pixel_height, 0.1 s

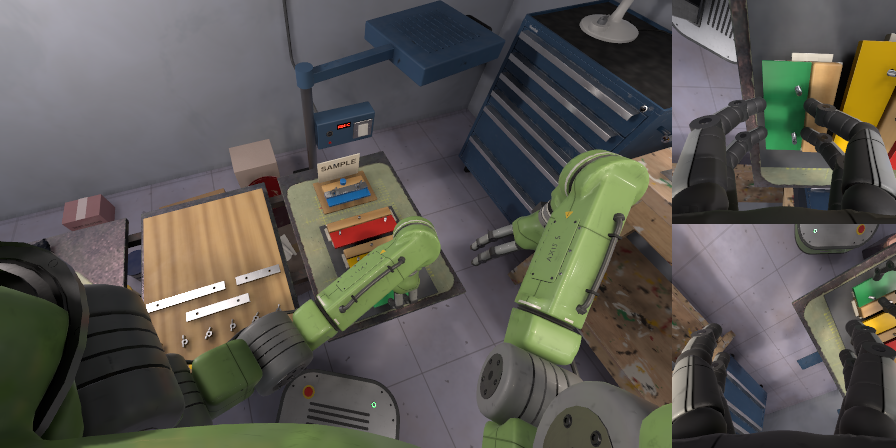R 373 580 274, 0 100 0, -99 0 17, 126, tips 18 -74 147, 18 74 147, -18 74 147, -18 -74 147. L 146 737 265, 0 100 0, -33 0 94, 38, tips 18 28 146, 18 -27 146, -18 -27 146, -18 28 146. Base. Camera 784, 0 85 53, 100 0 0

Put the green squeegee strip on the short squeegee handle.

R511258204500500500500 L393286052500500500512t500505501i500492501m500493501r500505501 B500500500
